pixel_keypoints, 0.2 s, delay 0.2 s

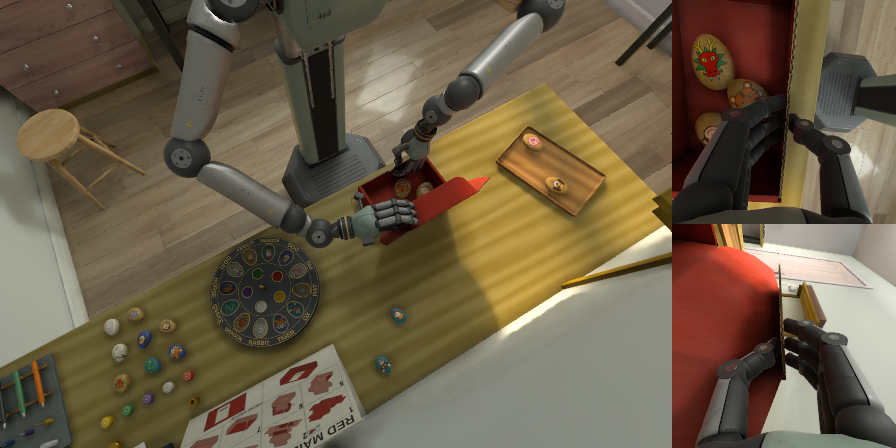R 186 -20 829, 98 -19 -6, -15 -49 -86, 0, tips 0 -9 144, 23 7 147, 0 6 147, -23 6 145. L 203 -178 1037, -24 47 85, -50 -81 31, 0, tips 0 10 145, 23 -6 147, 0 -6 146, -23 -6 146. Base. Camera 976, -4 -34 -94

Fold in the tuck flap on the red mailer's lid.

R525497498570487503572482502t500499500i500500499m500500499r500500499 L580376500560410501566420498t500484492i500511495m500508497r500507497 B500500500
